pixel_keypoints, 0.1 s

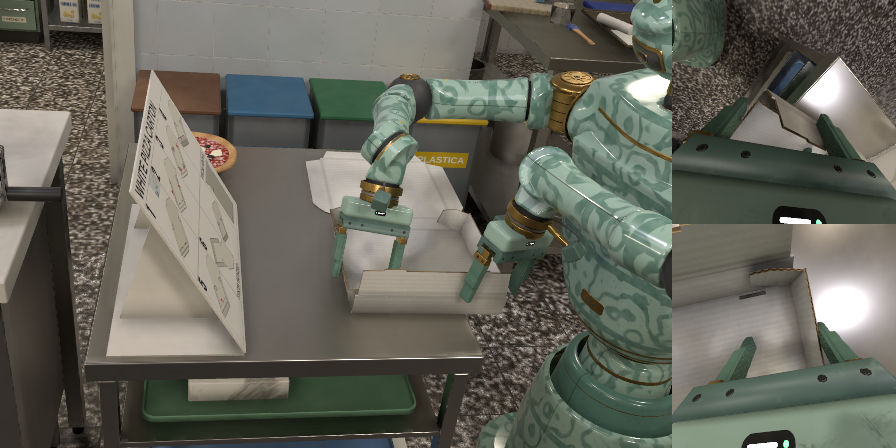R 45 82 1245, -20 97 14, -96 -16 -22, 84. L 246 103 1197, -31 82 48, -79 6 -60, 98. Base. Camera 1578, 10 -85 -51

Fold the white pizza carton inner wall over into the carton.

R544477504558589504496573503 L683501502625598503674589499 B500500500
